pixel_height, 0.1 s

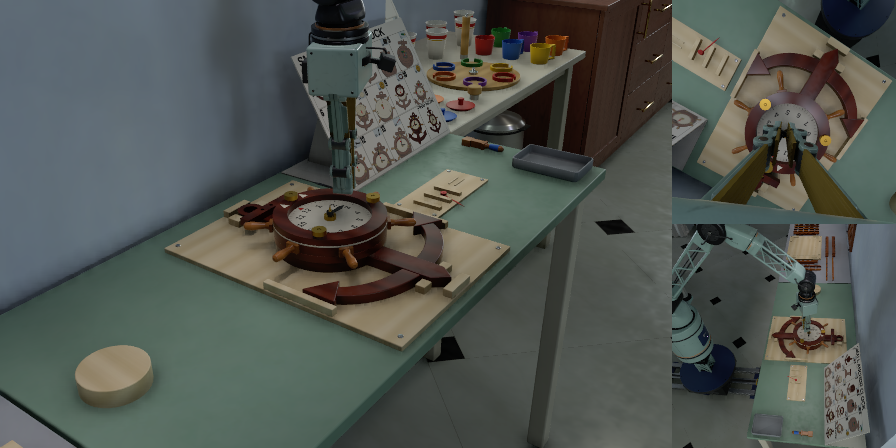R 6 529 1182, 2 100 0, -23 1 -97, 11. Base. Camera 657, -1 46 89, 100 1 0

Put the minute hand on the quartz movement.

R334186115500501502489
